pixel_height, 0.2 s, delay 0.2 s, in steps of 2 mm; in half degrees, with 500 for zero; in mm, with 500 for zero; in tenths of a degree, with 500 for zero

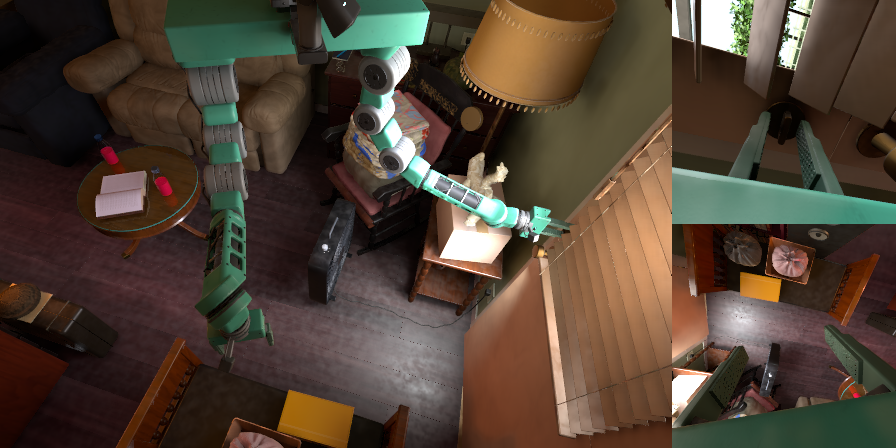R -186 878 274, 0 100 0, -98 0 -19, 104. L 787 958 670, 96 0 -28, 0 100 0, 34. Base. Camera 2087, 3 81 58, 100 -3 0

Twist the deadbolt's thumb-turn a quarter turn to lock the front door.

R245343605 L580233565500500500501 B500500500
